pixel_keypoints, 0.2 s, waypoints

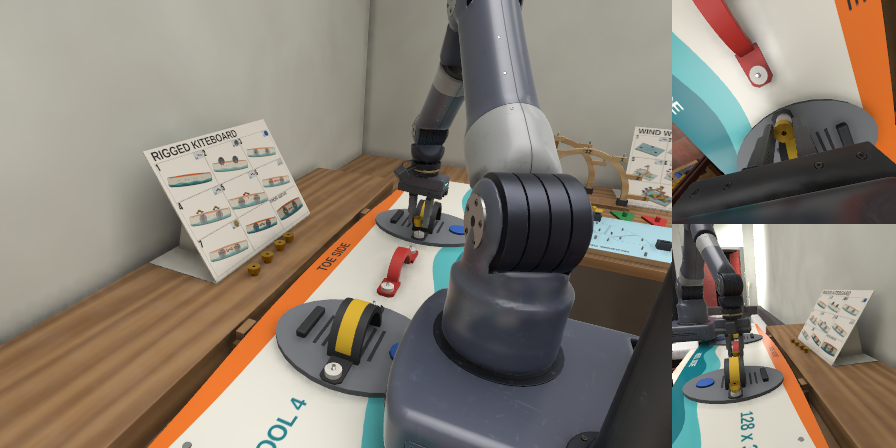R 207 -11 1013, -3 91 42, -83 -26 50, 27. Base. Camera 477, 3 -91 -42

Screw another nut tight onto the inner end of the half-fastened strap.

R587425500585495506578491493
